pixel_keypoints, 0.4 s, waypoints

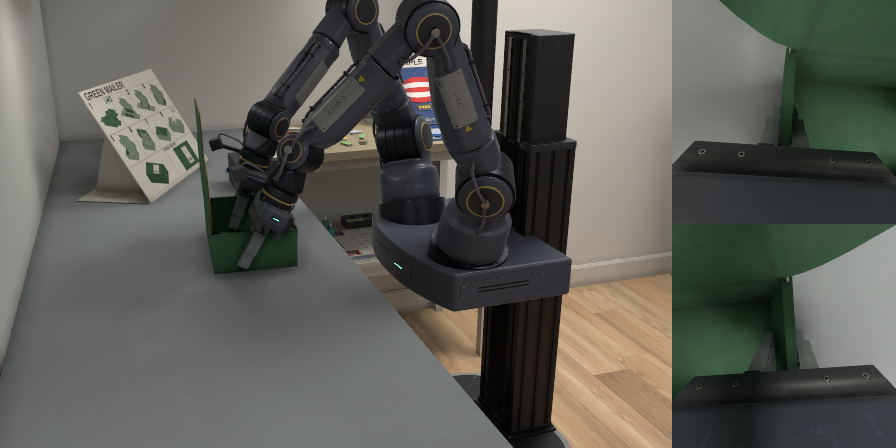R -217 -8 1577, -35 91 21, -23 -30 93, 25. L -169 65 1373, -47 86 19, -22 -32 92, 9. Base. Camera 530, -2 -95 -33

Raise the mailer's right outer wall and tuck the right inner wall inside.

R415415501397497504396488500 L439474501407554498409562501 B500500500
